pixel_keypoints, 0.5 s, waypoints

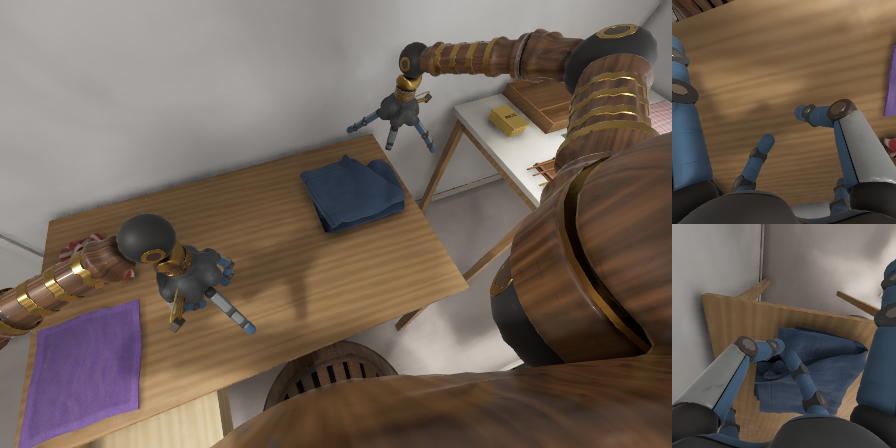R 186 -281 991, -8 54 84, -26 80 -54, 6, tips 0 -13 179, 146 0 157, 0 13 179, -144 0 159. L -307 168 709, 0 51 86, -63 67 -40, 49, tips 0 34 179, 146 0 158, 0 -34 179, -146 0 158. Base. Head -21 59. Camera 1595, 0 -51 -86

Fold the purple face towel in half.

R552335488548377489540383488t500500500i499500500m500500500r498500498 L356573500366613502386585498t500500500i500500500m500500500r501500500 B500500500
